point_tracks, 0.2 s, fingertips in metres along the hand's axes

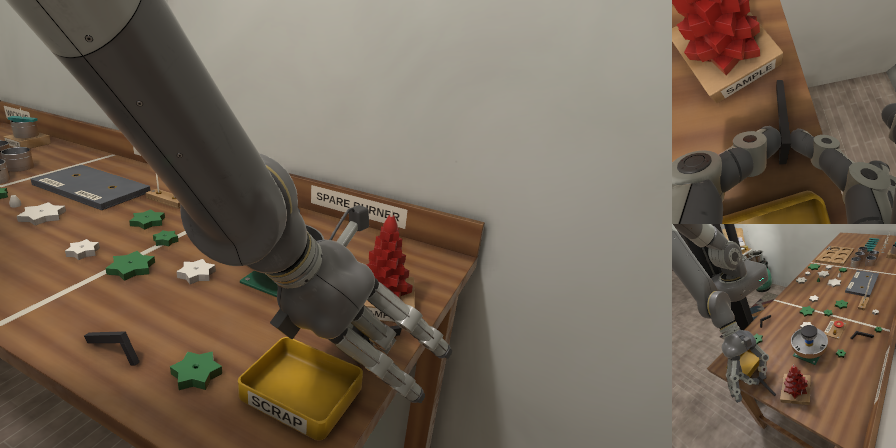R 39 141 625, 45 56 70, 69 29 -67, 6, tips 0 -15 175, 30 95 176, 0 15 178, -30 95 176. Camera 1239, 5 -90 -43
0: (322.2, 288.2, 0.541)
1: (358.0, 327.0, 0.634)
2: (372.6, 335.8, 0.616)
3 thumb: (0.000, -0.015, 0.175)
4 index: (0.030, 0.095, 0.176)
5 middle: (0.000, 0.015, 0.178)
6 ring: (-0.030, 0.095, 0.176)

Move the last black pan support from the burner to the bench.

0: (322.3, 284.6, 0.540)
1: (355.7, 322.5, 0.635)
2: (375.4, 334.2, 0.612)
3 thumb: (0.000, -0.022, 0.175)
4 index: (0.030, 0.100, 0.173)
5 middle: (0.000, 0.021, 0.177)
6 ring: (-0.030, 0.100, 0.173)
